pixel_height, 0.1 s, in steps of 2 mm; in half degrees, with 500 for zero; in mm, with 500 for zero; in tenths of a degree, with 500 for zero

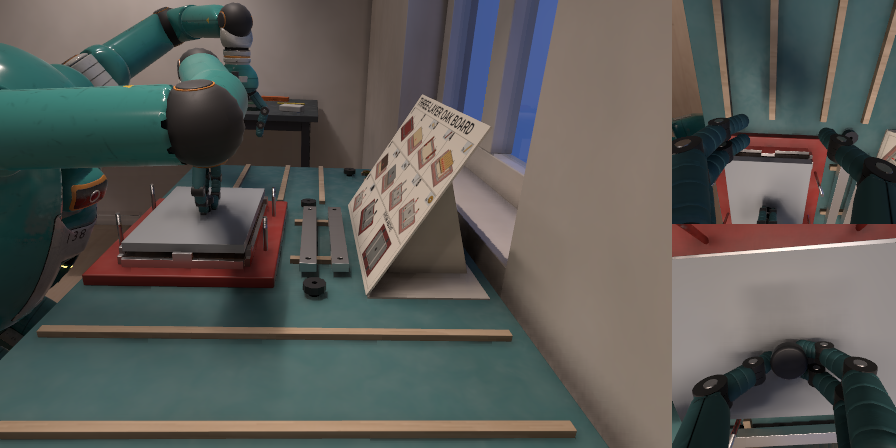R -229 283 801, -3 100 0, -2 0 100, 14, tips 0 -15 144, 12 19 146, -12 13 145. L -217 194 1080, 1 100 0, 100 -1 4, 72, tips 0 45 146, 12 -44 147, -12 -44 147. Base. Camera 1178, 1 36 93, 100 -4 0

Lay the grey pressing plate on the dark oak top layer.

R204203447500500500486t500512495i500484494m500495498 L239129492500500500501t500500500i500500500m500500500 B500500500
